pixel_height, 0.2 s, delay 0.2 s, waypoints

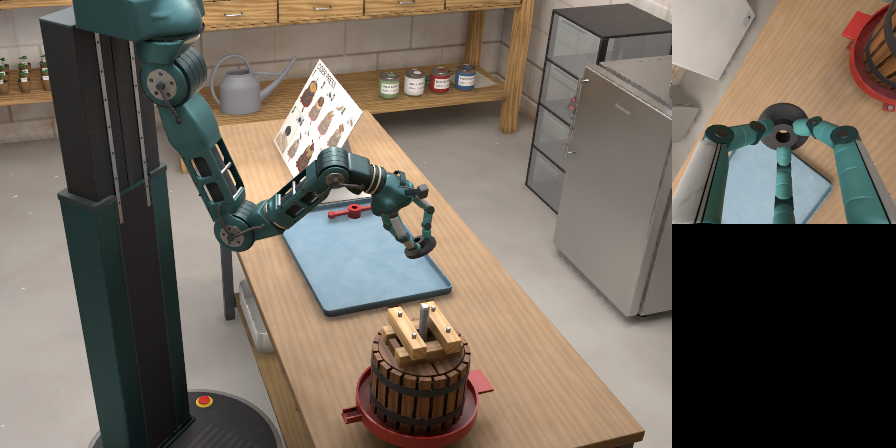R 185 906 1443, 50 86 -8, -83 45 -35, 27, tips 0 -22 151, 18 10 151, -19 11 151. Base. Camera 1143, 1 52 86, 100 -2 0

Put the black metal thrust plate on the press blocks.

R417240264499509502486t500514494i483490491m518489491 B500500500
